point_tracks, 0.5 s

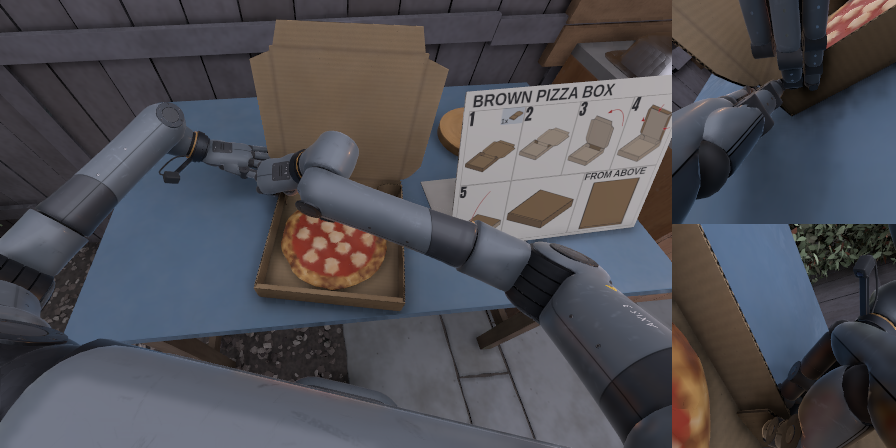R -124 -75 657, -8 7 99, -100 -2 -7, 2, tips 17 31 123, 24 49 125, 6 49 122, -14 43 56. L -201 -97 723, 22 51 83, -95 29 7, 29, tips 57 -104 74, 34 -146 93, 6 -153 101, -22 -144 97. Base. Head 12 56. Camera 1343, 0 -56 -83
0: (271.8, 177.6, 0.538)
1: (284.2, 189.6, 0.658)
2: (274.2, 189.4, 0.656)
3: (0.017, 0.031, 0.123)
4: (0.024, 0.049, 0.125)
5: (0.006, 0.049, 0.122)
6: (-0.014, 0.043, 0.056)
10: (227.4, 147.9, 0.623)
11: (243.7, 186.4, 0.725)
12: (262.4, 180.3, 0.721)
13: (0.057, -0.104, 0.074)
14: (0.034, -0.146, 0.093)
15: (0.006, -0.153, 0.101)
16: (-0.022, -0.144, 0.097)
base: (0.000, 0.000, 0.000)
head: (0.202, 0.980)

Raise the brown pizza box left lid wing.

0: (272.8, 179.4, 0.544)
1: (284.5, 191.1, 0.665)
2: (275.5, 190.9, 0.663)
3: (0.020, 0.057, 0.114)
4: (0.023, 0.033, 0.118)
5: (0.006, 0.043, 0.118)
6: (-0.013, 0.043, 0.056)
10: (205.1, 120.8, 0.573)
11: (224.6, 166.3, 0.675)
12: (245.6, 159.0, 0.673)
13: (0.058, -0.104, 0.074)
14: (0.034, -0.150, 0.086)
15: (0.006, -0.154, 0.102)
